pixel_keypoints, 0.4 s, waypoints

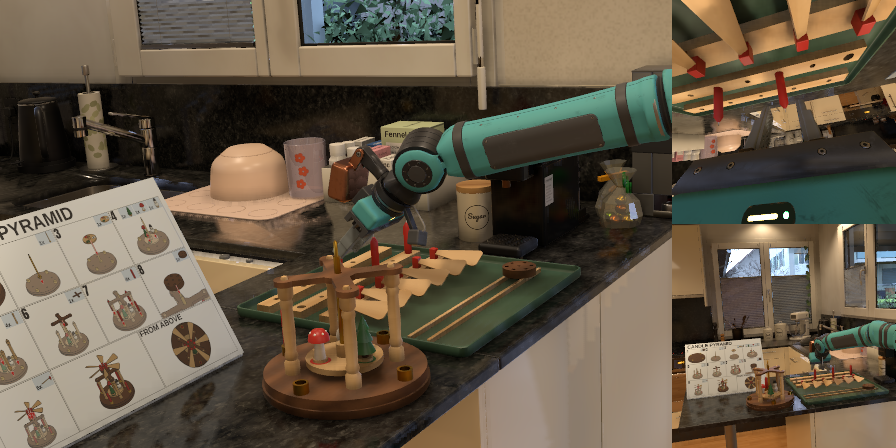R 21 39 1712, -52 62 59, -59 24 -77, 34. Camera 1469, -8 -97 -25

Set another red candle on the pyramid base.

R540489511
